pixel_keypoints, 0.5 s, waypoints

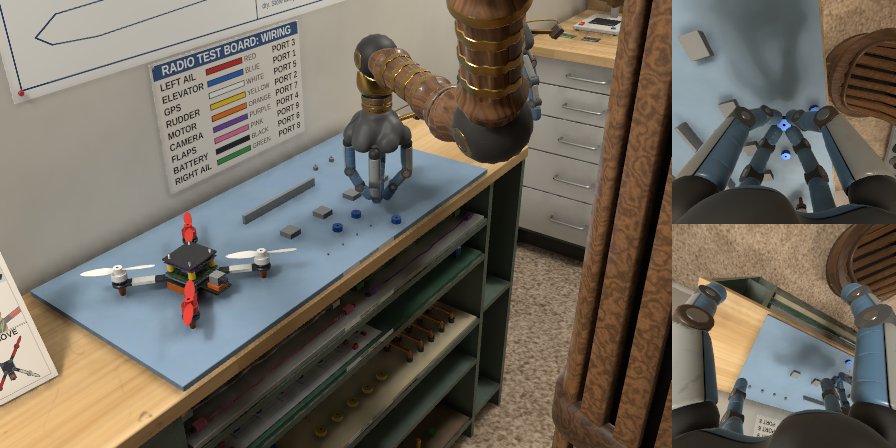R 343 -269 1546, 4 87 49, -83 30 -47, 195, tips 0 -110 179, 109 0 179, 0 109 179, -109 0 179. L 86 -67 1484, 4 87 50, 99 4 -15, 14, tips 0 17 179, 17 0 178, 0 -17 179, -17 0 179. Base. Camera 1598, -3 -87 -49

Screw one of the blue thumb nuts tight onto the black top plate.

R662228500693296500621328500 L501376456508459462499463452t500491495i488500493m499512494r512500493 B500500500
